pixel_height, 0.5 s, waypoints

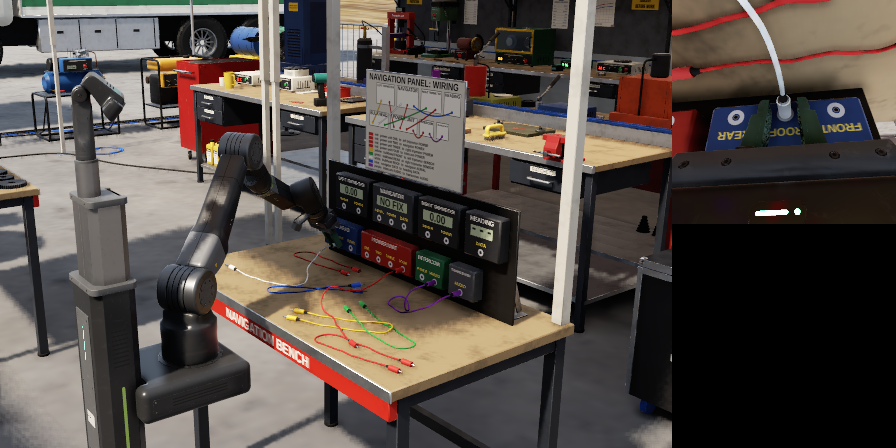R -4 811 2588, 42 86 31, -60 0 80, 27. Base. Camera 878, 0 28 96, 100 0 0

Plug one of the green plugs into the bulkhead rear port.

R331238081500499499501 B500500500
